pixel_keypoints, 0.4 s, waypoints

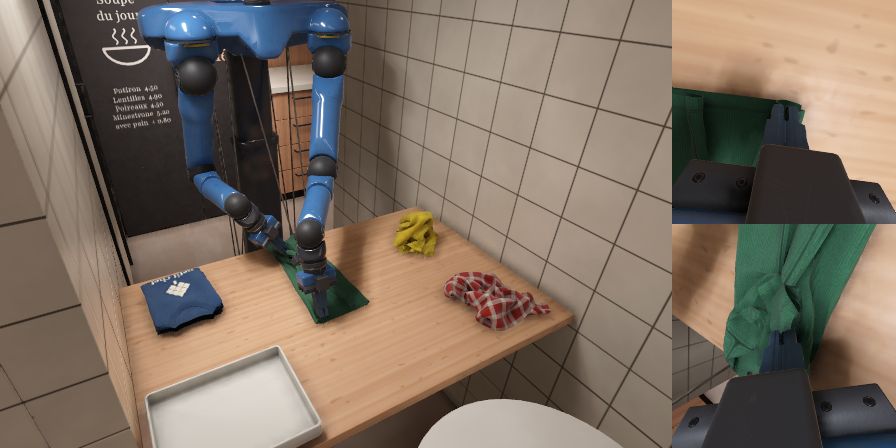R -170 83 1371, 55 61 57, -47 79 -40, 3. L -38 238 1148, 14 96 26, -88 24 -41, 3. Base. Camera 829, 1 -86 -52

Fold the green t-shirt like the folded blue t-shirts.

R416486478439524475436529477 L472565485474629485482623485 B500500500
